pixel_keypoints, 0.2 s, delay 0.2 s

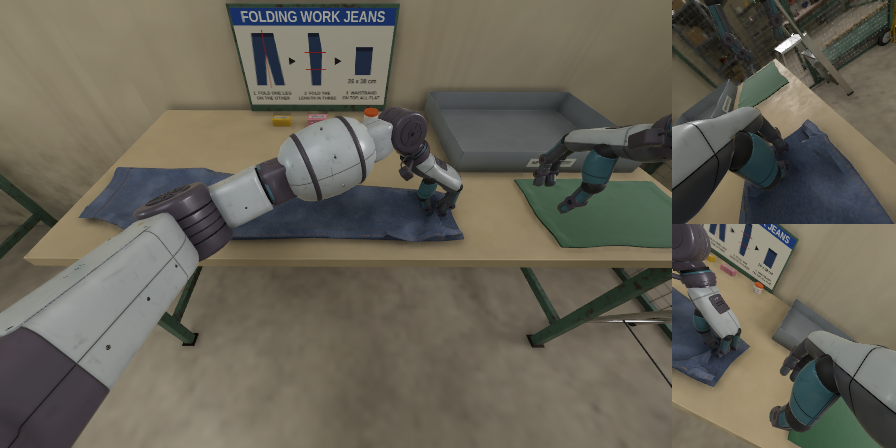R 441 -67 513, 0 65 76, 1 -76 65, 56, tips 21 20 153, 30 96 155, 6 97 155. L 252 -36 682, 2 66 75, -100 2 1, 0, tips 23 -56 150, 32 -74 155, 5 -69 153. Base. Head 0 49. Camera 1312, 0 -66 -75

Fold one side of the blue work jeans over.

R764368500729470496706429504t500500500i500500500m500500500 L608413472588469476599469476t502478490i497524491m501508496 B500500500
